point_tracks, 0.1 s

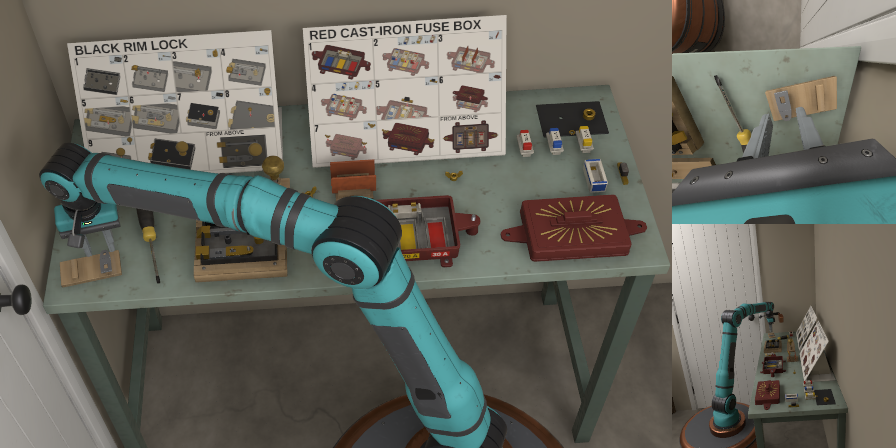R -465 45 1837, 3 61 79, -97 21 -13, 34. Camera 1521, -4 -62 -78
0: (83.4, 207.7, 1.742)
1: (112.0, 242.9, 1.840)
2: (84.4, 248.8, 1.833)

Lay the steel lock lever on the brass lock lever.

0: (84.0, 210.0, 1.746)
1: (112.5, 245.0, 1.845)
2: (85.0, 250.9, 1.838)
